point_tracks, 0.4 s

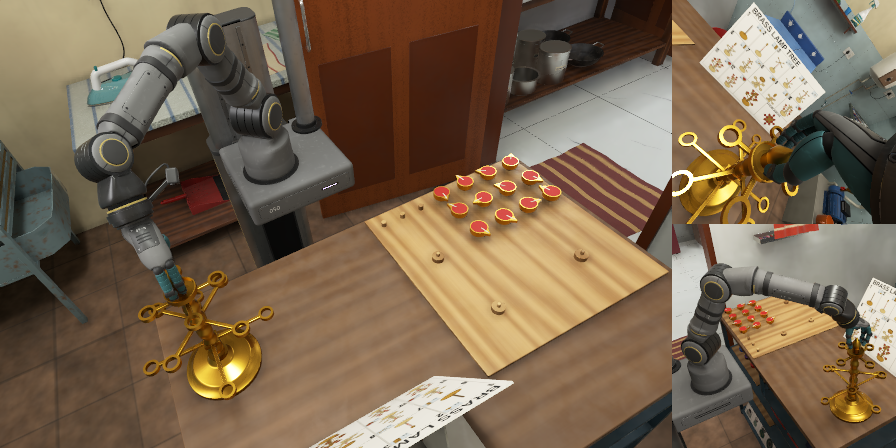R -260 92 725, 10 68 73, 45 62 -64, 30, tips 13 18 104, 18 60 105, 4 60 105. Base. Camera 830, -12 -69 -71
0: (144.1, 230.4, 0.638)
1: (171.2, 269.3, 0.741)
2: (178.1, 290.9, 0.709)
3: (0.013, 0.018, 0.104)
4: (0.018, 0.060, 0.105)
5: (0.004, 0.060, 0.105)
base: (0.000, 0.000, 0.000)

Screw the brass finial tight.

0: (142.6, 228.2, 0.639)
1: (165.2, 274.3, 0.734)
2: (183.0, 283.6, 0.716)
3: (0.013, 0.018, 0.105)
4: (0.018, 0.052, 0.105)
5: (0.004, 0.052, 0.105)
